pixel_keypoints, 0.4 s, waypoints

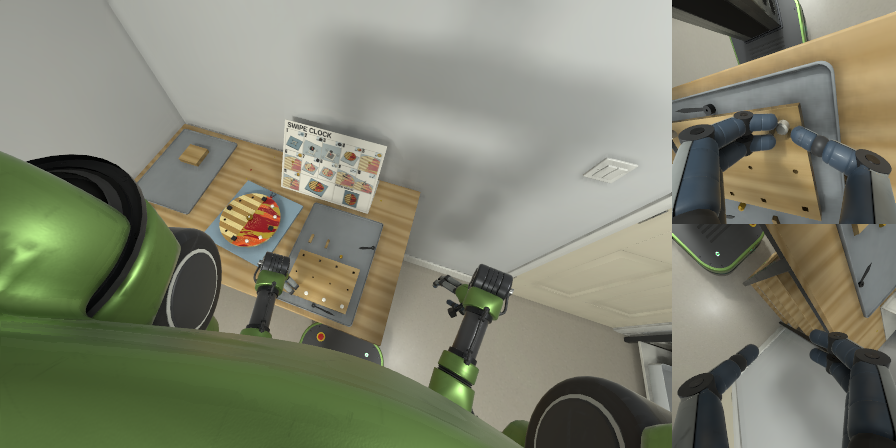R 358 227 839, -25 11 96, -52 -85 -4, 56, tips 0 -37 145, 12 36 147, -12 36 147. L -177 233 956, 24 61 75, -73 -40 55, 13, tips 0 15 129, 12 -15 130, -12 -15 130. Base. Camera 1828, 0 -46 -89

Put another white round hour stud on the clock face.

R635611500612614500602589500t500500500i500500500 L439568501450588498454594504t500495501i500506501m500505501 B500500500
